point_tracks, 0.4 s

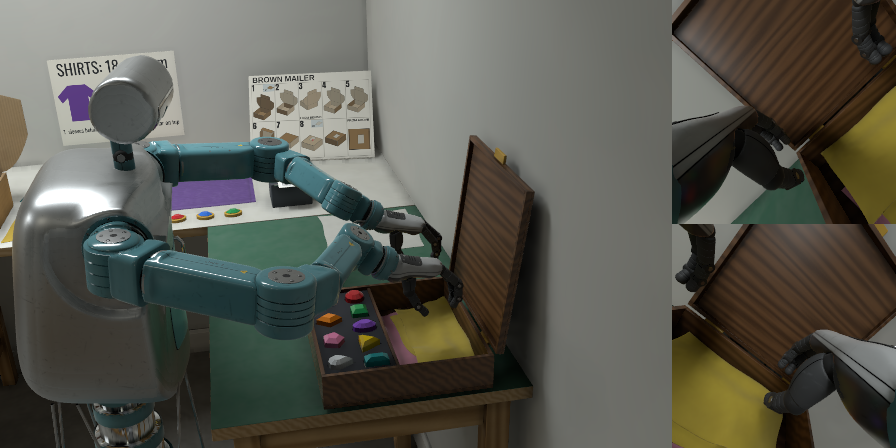R 197 156 1536, 39 82 42, 92 -39 -10, 42, tips 15 19 124, 21 75 125, 4 76 125. L 184 78 1710, 38 83 41, -92 38 10, 42, tips 15 -18 125, 21 -75 126, 4 -75 125. Base. Camera 899, -5 -91 -41
0: (415.2, 253.4, 1.486)
1: (422.0, 309.3, 1.539)
2: (451.7, 297.3, 1.533)
3: (0.015, 0.019, 0.124)
4: (0.021, 0.075, 0.125)
5: (0.004, 0.076, 0.125)
10: (400.9, 213.0, 1.661)
11: (406.9, 264.7, 1.713)
12: (433.8, 253.9, 1.707)
13: (0.015, -0.018, 0.125)
14: (0.021, -0.075, 0.126)
15: (0.004, -0.075, 0.125)
base: (0.000, 0.000, 0.000)

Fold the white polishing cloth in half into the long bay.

0: (407.3, 239.9, 1.530)
1: (406.3, 295.6, 1.582)
2: (436.6, 288.2, 1.575)
4: (0.021, 0.076, 0.125)
10: (401.3, 201.5, 1.705)
11: (399.6, 252.9, 1.757)
12: (427.2, 246.4, 1.750)
13: (0.015, -0.019, 0.125)
